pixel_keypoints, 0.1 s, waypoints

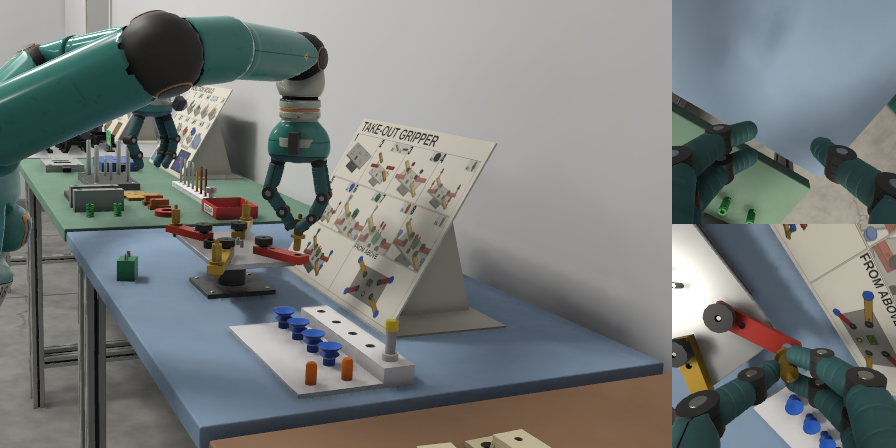R -57 -6 1257, -4 98 20, 99 7 -15, 2, tips 0 -10 145, 12 10 147, -12 8 147. L -363 -124 1677, -5 98 19, -56 13 -82, 41, tips 0 30 145, 12 -29 146, -12 -29 146. Base. Camera 1217, 5 -98 -19

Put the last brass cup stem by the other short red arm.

R457374499454496499466496500t500506497i500493498m500497499 L316312500305406501326403498t500500500i500500500m500501500 B501500500
